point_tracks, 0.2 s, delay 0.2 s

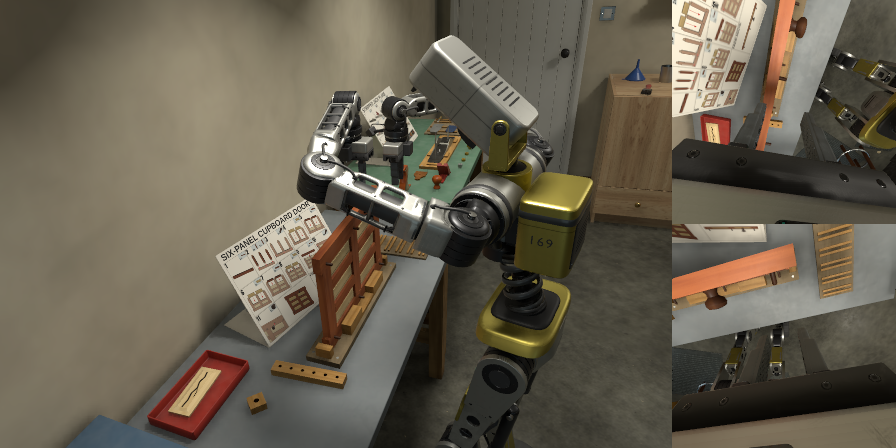R 183 -136 1441, 9 88 47, 40 -47 79, 35. L 44 -108 1273, 9 87 48, 92 12 -39, 45. Base. Camera 947, -9 -87 -48
0: (395.3, 138.4, 1.384)
1: (393.7, 180.8, 1.419)
2: (399.2, 173.5, 1.463)
10: (348.0, 138.0, 1.215)
11: (363.2, 182.8, 1.261)
12: (340.2, 180.7, 1.286)
base: (0.000, 0.000, 0.000)

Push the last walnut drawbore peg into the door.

done
